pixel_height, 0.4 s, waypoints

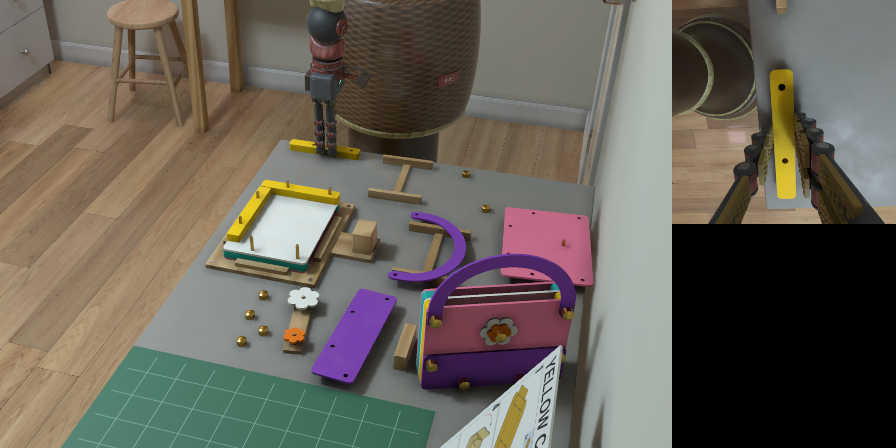R -14 944 1672, 1 100 1, -29 1 -96, 24. Base. Camera 973, 0 57 82, 100 0 0

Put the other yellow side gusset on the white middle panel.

R323133070500500500497 B500500500
